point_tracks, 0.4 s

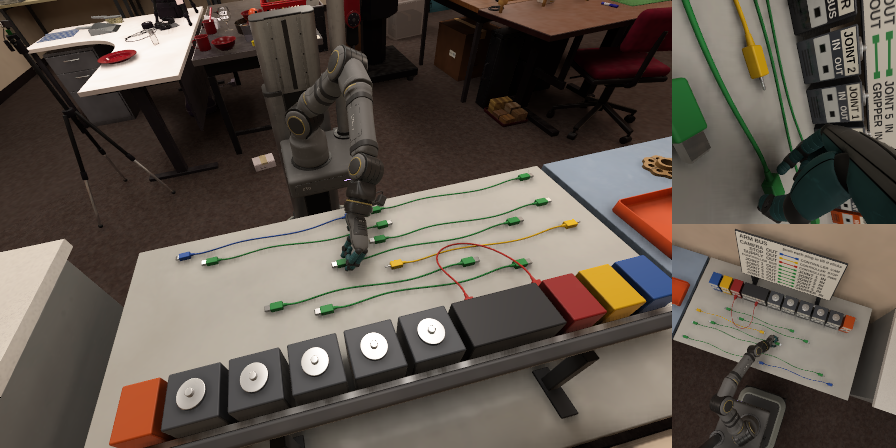R 24 87 740, -41 70 58, 22 69 -69, 15, tips 13 20 104, 13 59 105, 5 36 62. Base. Camera 611, -9 -68 -72
0: (369.3, 224.0, 0.670)
1: (343.5, 253.9, 0.752)
2: (347.0, 265.4, 0.728)
3: (0.013, 0.020, 0.104)
4: (0.013, 0.059, 0.105)
5: (0.005, 0.036, 0.062)
base: (0.000, 0.000, 0.000)

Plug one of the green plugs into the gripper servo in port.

0: (369.2, 225.1, 0.672)
1: (343.8, 255.9, 0.751)
2: (346.7, 265.2, 0.732)
3: (0.013, 0.024, 0.104)
4: (0.013, 0.054, 0.105)
5: (0.005, 0.037, 0.062)
